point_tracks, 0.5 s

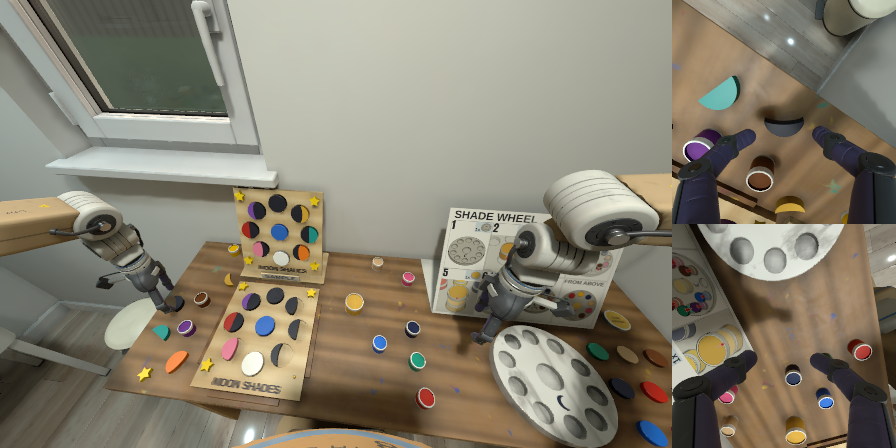R 302 205 475, 0 73 69, -50 60 -63, 52, tips 0 -35 146, 0 34 147. L -461 202 622, 0 72 69, -50 -60 63, 56, tips 0 37 146, 0 -36 147. Base. Camera 622, 0 -72 -69
0: (507.4, 290.2, 0.393)
1: (479.1, 305.5, 0.498)
2: (475.7, 335.1, 0.453)
3: (0.000, -0.035, 0.146)
4: (0.000, 0.034, 0.147)
10: (143.1, 270.7, 0.539)
11: (168.3, 285.1, 0.646)
12: (169.1, 307.2, 0.598)
13: (0.000, 0.037, 0.146)
14: (0.000, -0.036, 0.147)
base: (0.000, 0.000, 0.000)

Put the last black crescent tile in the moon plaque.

0: (507.5, 290.1, 0.393)
1: (479.1, 305.4, 0.498)
2: (475.7, 335.2, 0.453)
10: (146.5, 273.3, 0.548)
11: (171.2, 286.9, 0.655)
12: (171.4, 309.2, 0.606)
14: (0.000, -0.036, 0.146)
